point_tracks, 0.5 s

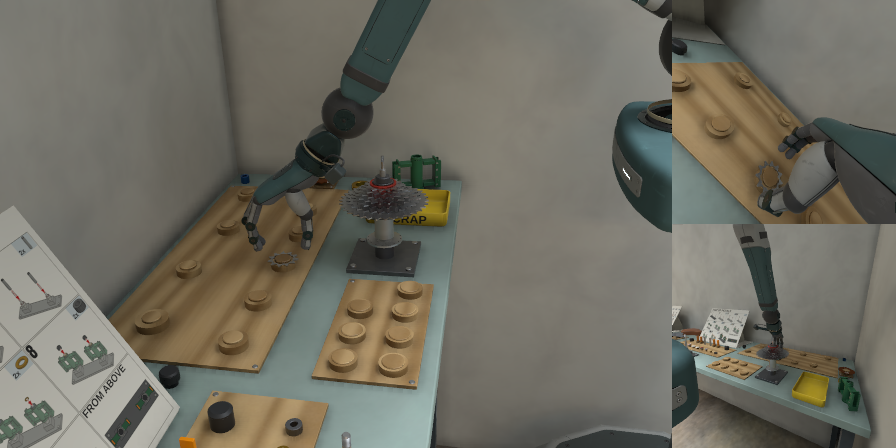R -87 28 1058, 5 90 44, -99 -2 15, 60, tips 15 9 124, 24 85 126, 7 84 126. Base. Camera 533, -5 -90 -44
0: (274.1, 170.5, 1.005)
1: (305.4, 240.7, 1.051)
2: (256.8, 239.6, 1.064)
3: (0.015, 0.009, 0.124)
4: (0.024, 0.085, 0.126)
5: (0.007, 0.084, 0.126)
base: (0.000, 0.000, 0.000)

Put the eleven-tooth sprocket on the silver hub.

0: (268.2, 189.4, 1.022)
1: (298.7, 257.9, 1.068)
2: (250.7, 256.2, 1.080)
3: (0.016, 0.009, 0.124)
